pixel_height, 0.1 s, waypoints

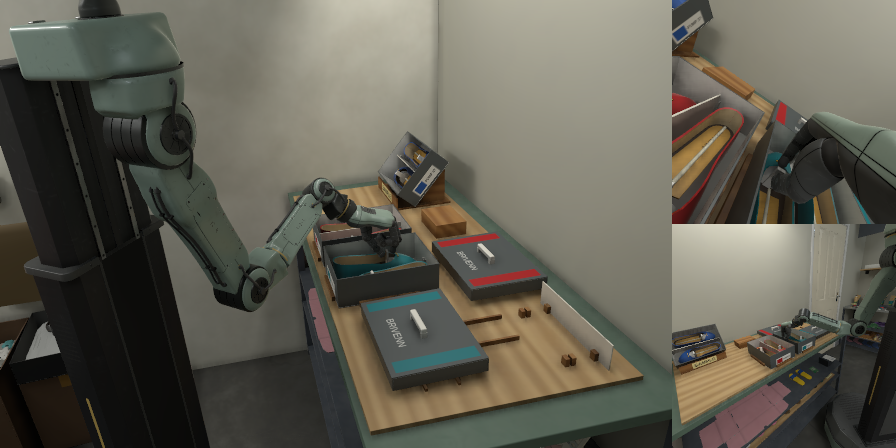R 91 689 1318, 24 97 4, 97 -24 7, 4, tips 20 39 149, 21 73 150, 8 53 90, -13 48 80. Base. Camera 767, -3 41 91, 100 7 0

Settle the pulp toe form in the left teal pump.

R386249078500500499496t500507500i501497501m500501500r500500500 B500500501
